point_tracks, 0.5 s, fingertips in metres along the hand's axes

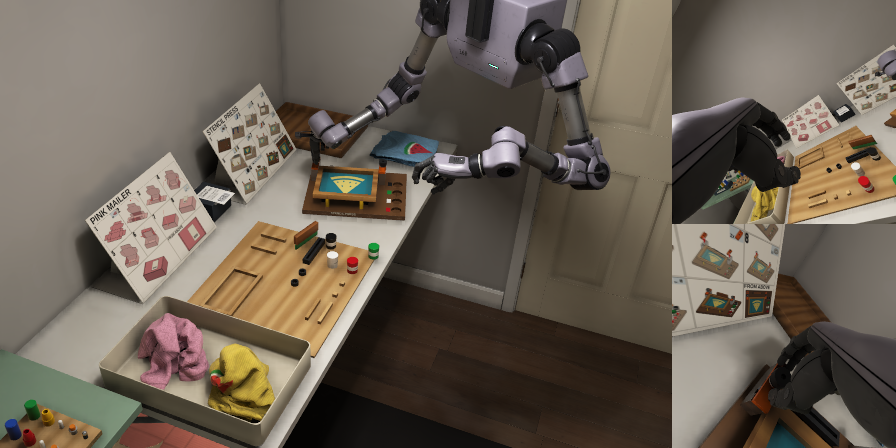R -75 -246 2641, -1 81 59, -8 -59 81, 36, tips 15 21 124, 23 73 125, 5 73 126, -11 40 66, -27 38 59. L 243 -108 1921, -53 61 59, 82 56 16, 40, tips 15 -19 124, 23 -74 126, 5 -74 125, -11 -40 66, -27 -38 59. Base. Camera 1450, 1 -81 -59
0: (314.4, 127.5, 2.570)
1: (315.1, 160.3, 2.618)
2: (314.3, 152.4, 2.663)
3 thumb: (0.015, 0.021, 0.124)
4 index: (0.023, 0.073, 0.125)
5 middle: (0.005, 0.073, 0.126)
6 ring: (-0.011, 0.040, 0.066)
7 little: (-0.027, 0.038, 0.059)
10: (453.6, 153.1, 1.850)
11: (434.5, 189.1, 1.926)
12: (416.6, 176.4, 1.916)
13 thumb: (0.015, -0.019, 0.124)
14 index: (0.023, -0.074, 0.126)
15 middle: (0.005, -0.074, 0.125)
16 ring: (-0.011, -0.040, 0.066)
17 little: (-0.027, -0.038, 0.059)
base: (0.000, 0.000, 0.000)

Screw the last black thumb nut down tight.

0: (314.8, 127.7, 2.570)
1: (322.4, 157.7, 2.634)
2: (307.8, 155.4, 2.647)
6 ring: (-0.012, 0.040, 0.065)
10: (453.5, 153.1, 1.850)
11: (434.3, 189.1, 1.926)
12: (416.6, 176.4, 1.916)
13 thumb: (0.015, -0.020, 0.124)
16 ring: (-0.012, -0.040, 0.066)
